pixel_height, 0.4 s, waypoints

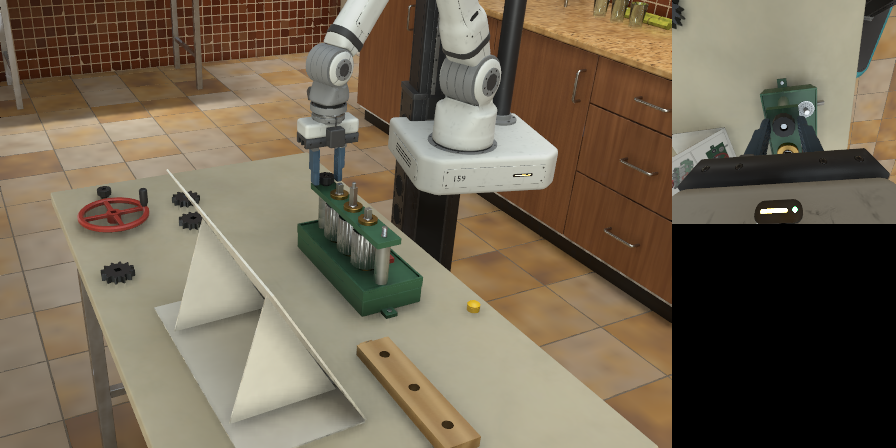R 4 613 1368, 0 100 0, 90 0 43, 38. Base. Camera 776, 2 47 89, 100 -4 0

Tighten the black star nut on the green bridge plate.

R325175163500402500500 B500500500
